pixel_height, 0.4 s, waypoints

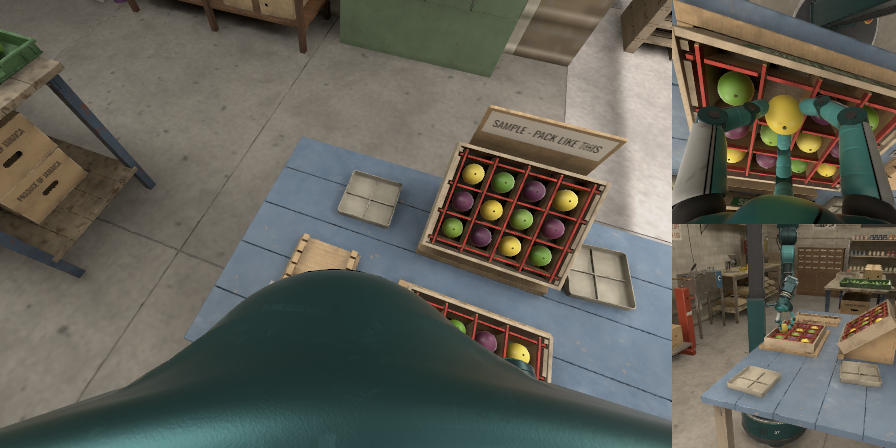R 300 712 -45, -1 100 0, -81 -1 59, 42, tips 0 -29 151, 26 15 152, -25 14 151. Base. Camera 799, 0 88 47, 100 0 0

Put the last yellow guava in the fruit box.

R482410072500500500486t500513495i481490491m518490492 B500500500
